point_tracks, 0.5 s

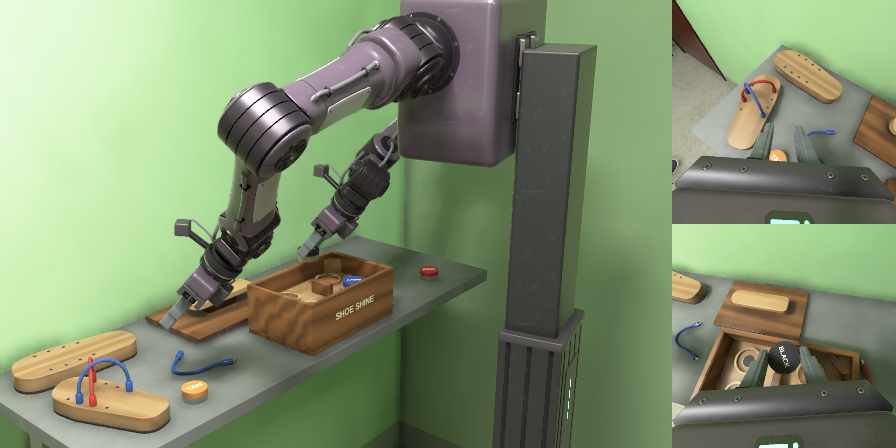R -56 49 1708, -58 66 48, 39 -28 87, 44. L -280 158 1396, -65 68 33, 16 -30 94, 29. Base. Camera 729, 0 -95 -31
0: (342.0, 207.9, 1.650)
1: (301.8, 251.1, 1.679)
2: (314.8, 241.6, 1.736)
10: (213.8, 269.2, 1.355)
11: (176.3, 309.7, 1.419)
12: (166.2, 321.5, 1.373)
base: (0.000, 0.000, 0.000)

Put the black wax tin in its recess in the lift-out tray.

0: (322.7, 235.1, 1.614)
1: (283.0, 281.4, 1.629)
2: (289.2, 271.7, 1.680)
10: (213.5, 269.4, 1.355)
11: (176.1, 309.9, 1.418)
12: (166.0, 321.7, 1.372)
